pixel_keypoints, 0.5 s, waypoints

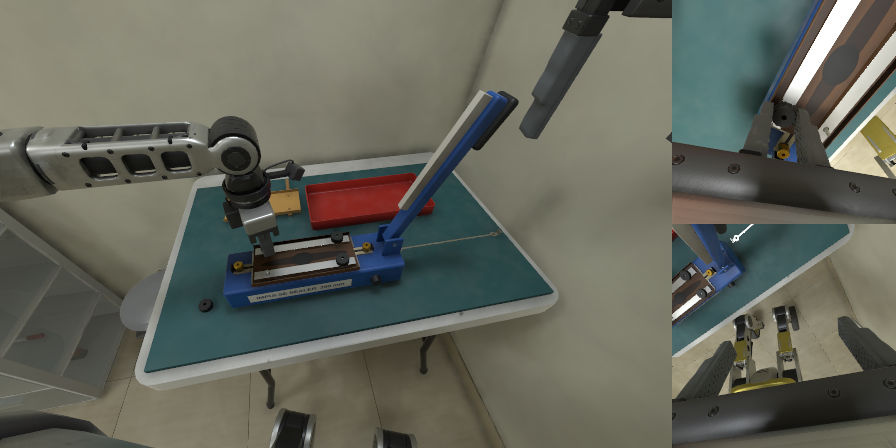R 232 -83 212, 0 68 73, 99 12 -11, 110. L -136 39 489, 0 68 73, 43 66 -62, 24. Base. Head 9 47. Camera 495, 0 -68 -73

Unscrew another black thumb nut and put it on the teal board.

R907084499 L415457502435527529425528474 B500500500 E499499
